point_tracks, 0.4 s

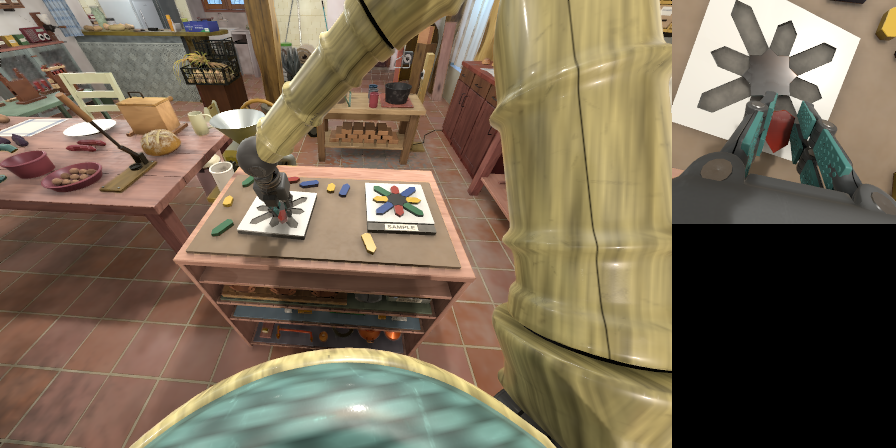R -166 -51 702, 2 41 91, 100 1 -3, 28. Head -9 45. Camera 553, 0 -70 -71
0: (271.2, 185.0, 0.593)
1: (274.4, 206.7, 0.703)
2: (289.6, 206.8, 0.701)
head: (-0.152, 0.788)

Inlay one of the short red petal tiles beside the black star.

0: (258.9, 185.7, 0.607)
1: (269.5, 206.4, 0.717)
2: (275.5, 206.9, 0.715)
